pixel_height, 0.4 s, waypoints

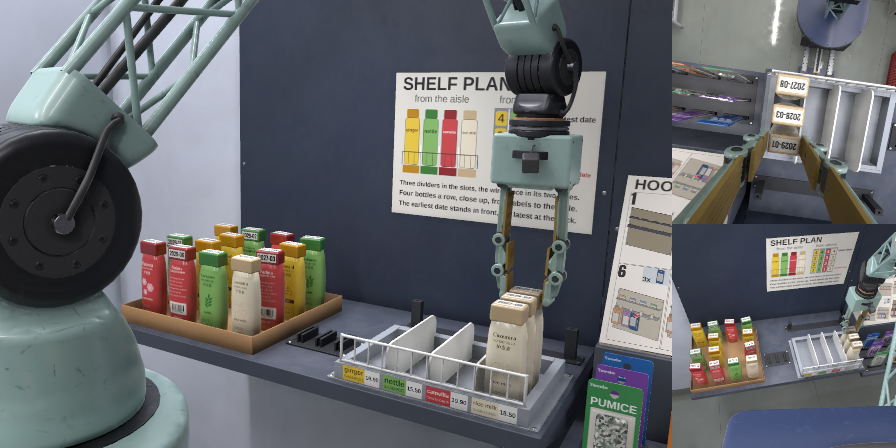R 311 282 1024, 0 100 0, -86 0 52, 55. Base. Camera 453, 0 18 98, 100 -2 0

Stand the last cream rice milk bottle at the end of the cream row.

R497262203500480500500 B500500500
